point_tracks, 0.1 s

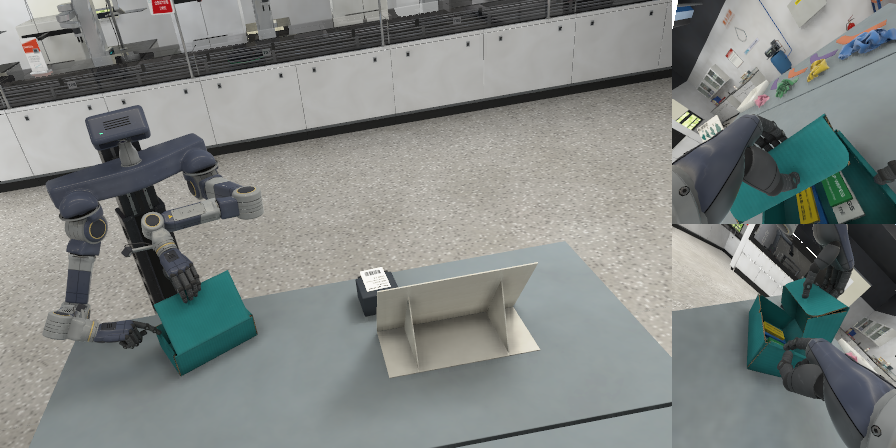R -587 367 1674, 47 72 51, 85 -52 -5, 0, tips 32 78 94, 29 113 120, 6 40 64, -10 37 59, -22 37 54. L -448 211 1643, 29 92 26, -51 -8 86, 45, tips 15 -17 125, 21 -77 125, 4 -77 125, -12 -77 122, -27 -80 109. Base. Camera 1932, -14 -86 -50
0: (112.2, 320.2, 1.612)
1: (136.4, 347.1, 1.674)
2: (141.9, 343.8, 1.673)
3: (0.032, 0.078, 0.094)
4: (0.029, 0.113, 0.120)
5: (0.006, 0.040, 0.064)
6: (-0.010, 0.037, 0.059)
7: (-0.022, 0.037, 0.054)
10: (167.4, 257.8, 1.612)
11: (179.6, 292.6, 1.671)
12: (185.6, 296.8, 1.615)
13: (0.015, -0.017, 0.125)
14: (0.021, -0.077, 0.125)
15: (0.004, -0.077, 0.125)
16: (-0.012, -0.077, 0.122)
17: (-0.027, -0.080, 0.109)
base: (0.000, 0.000, 0.000)

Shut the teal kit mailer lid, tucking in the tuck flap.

0: (114.0, 320.9, 1.615)
1: (137.2, 348.2, 1.677)
2: (142.8, 344.9, 1.676)
4: (0.029, 0.104, 0.123)
6: (-0.010, 0.038, 0.058)
10: (167.7, 258.8, 1.612)
11: (179.9, 293.5, 1.671)
12: (185.9, 297.7, 1.616)
13: (0.016, -0.018, 0.125)
16: (-0.012, -0.078, 0.122)
